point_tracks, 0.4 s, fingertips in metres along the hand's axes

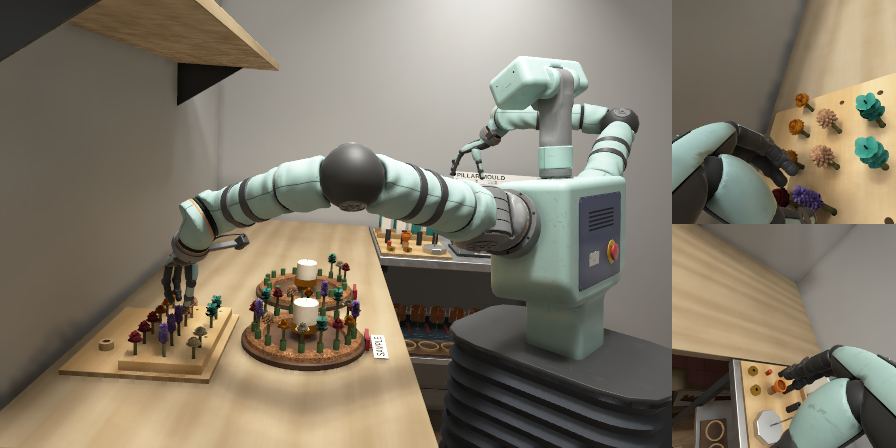R 394 -149 1626, -7 98 19, -72 -18 67, 81, tips 13 -10 103, 18 89 104, 3 90 105. L -290 141 1011, -7 98 20, 71 19 -68, 29, tips 13 -19 104, 20 -60 105, 5 -60 105. Base. Camera 454, 7 -98 -20
0: (470.9, 133.0, 1.603)
1: (481.2, 175.5, 1.592)
2: (451.7, 171.4, 1.660)
3 thumb: (0.013, -0.010, 0.103)
4 index: (0.018, 0.089, 0.104)
5 middle: (0.003, 0.090, 0.105)
10: (180.7, 236.1, 0.987)
11: (186.5, 302.4, 0.994)
12: (173.1, 295.0, 1.027)
13 thumb: (0.013, -0.019, 0.104)
14 index: (0.020, -0.060, 0.105)
15 middle: (0.005, -0.060, 0.105)
base: (0.000, 0.000, 0.000)

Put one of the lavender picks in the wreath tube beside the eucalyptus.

0: (470.8, 133.0, 1.603)
1: (481.0, 175.5, 1.592)
2: (451.6, 171.4, 1.660)
10: (180.0, 249.6, 0.993)
11: (185.8, 315.4, 1.000)
12: (172.5, 307.7, 1.033)
14 index: (0.020, -0.059, 0.105)
